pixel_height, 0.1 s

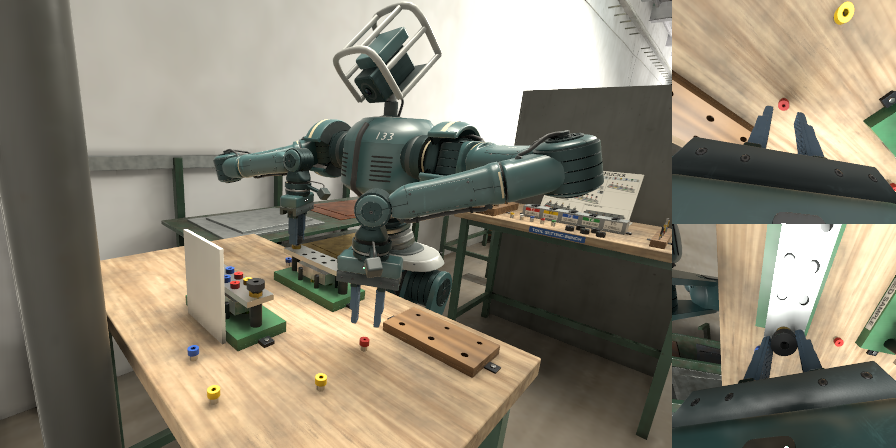R -92 285 945, 0 100 0, -35 0 -94, 32. L 73 332 612, 0 100 1, -96 0 28, 31. Base. Camera 402, 1 25 97, 100 -5 0

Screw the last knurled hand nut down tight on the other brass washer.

R296237117500500500515 L365316070 B500500500
